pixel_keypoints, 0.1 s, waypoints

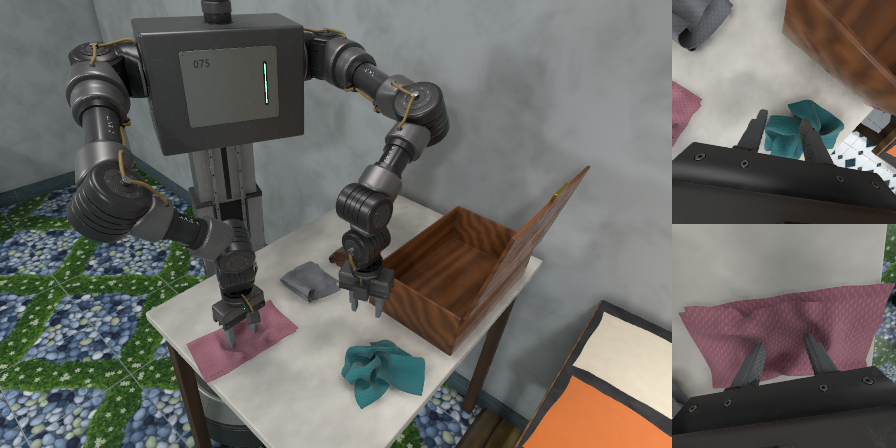R -222 263 1025, -3 82 57, -68 40 -61, 54. L 70 191 977, 5 76 64, 93 19 -30, 45. Base. Camera 822, 4 -82 -57

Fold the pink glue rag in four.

R398613495416654497389682492 L529569501543629500516618501 B500500500
